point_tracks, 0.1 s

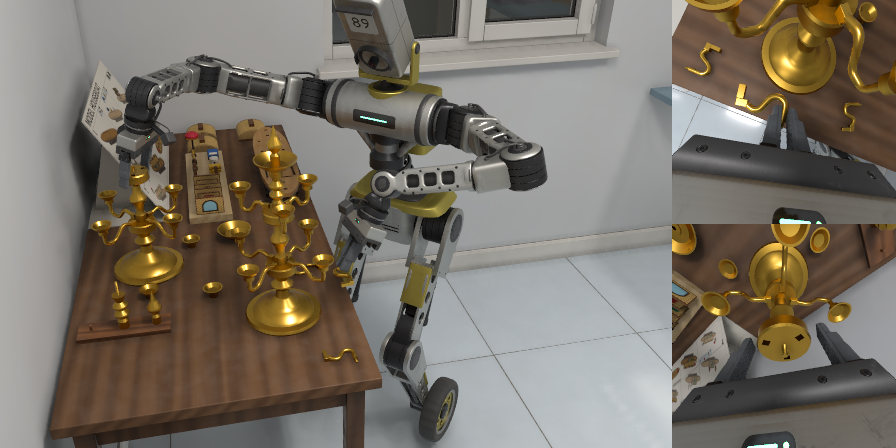R -472 -117 1628, -24 81 54, -26 48 -84, 86. L 18 90 1564, -46 85 26, -39 -46 80, 9. Base. Camera 1743, -1 -87 -50
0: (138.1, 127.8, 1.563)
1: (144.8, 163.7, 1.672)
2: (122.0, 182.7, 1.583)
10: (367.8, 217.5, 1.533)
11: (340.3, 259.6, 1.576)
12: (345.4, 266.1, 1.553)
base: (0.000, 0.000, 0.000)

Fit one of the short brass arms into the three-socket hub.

0: (138.0, 127.0, 1.562)
1: (144.7, 163.0, 1.671)
2: (121.9, 181.9, 1.582)
10: (367.9, 216.4, 1.533)
11: (341.1, 259.6, 1.572)
12: (344.7, 264.1, 1.556)
